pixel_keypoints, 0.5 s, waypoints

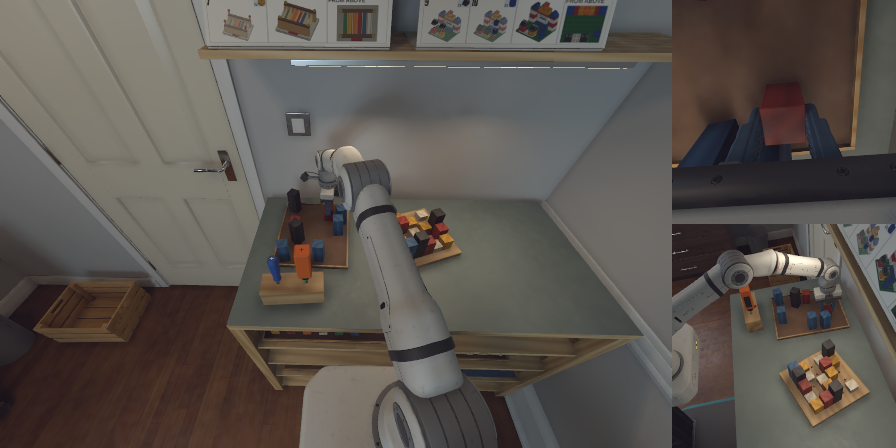R -29 -62 1021, 0 69 73, 8 -72 69, 36. Base. Camera 755, 0 -69 -72

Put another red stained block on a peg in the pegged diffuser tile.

R493404411493452421494440416 B500500500
